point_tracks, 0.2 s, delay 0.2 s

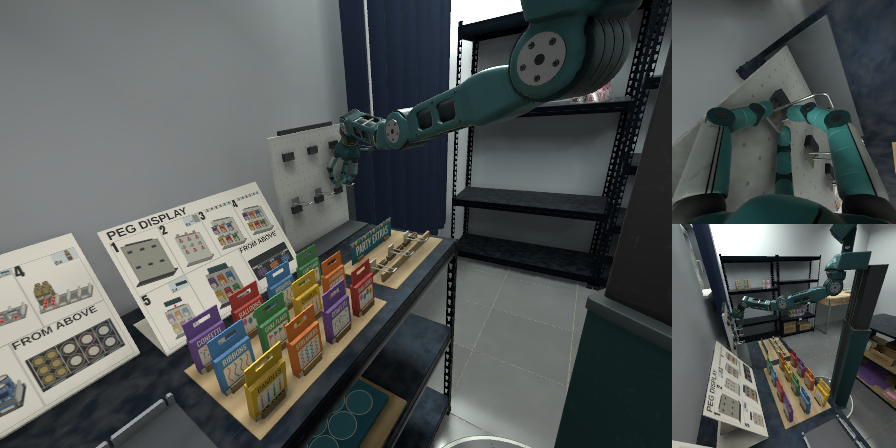R 20 -164 1129, -18 81 56, -16 53 -83, 24, tips 0 -23 152, 11 7 149, -21 12 152. Base. Camera 462, -11 -92 -37
0: (347.0, 148.2, 1.063)
1: (341.3, 176.4, 1.148)
2: (339.5, 181.3, 1.111)
3: (0.000, -0.023, 0.152)
4: (0.011, 0.007, 0.149)
5: (-0.021, 0.012, 0.152)
base: (0.000, 0.000, 0.000)

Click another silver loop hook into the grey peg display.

0: (346.7, 150.1, 1.066)
1: (340.7, 178.8, 1.145)
2: (339.5, 182.1, 1.121)
3: (0.000, -0.017, 0.150)
4: (0.012, 0.007, 0.148)
5: (-0.013, 0.008, 0.150)
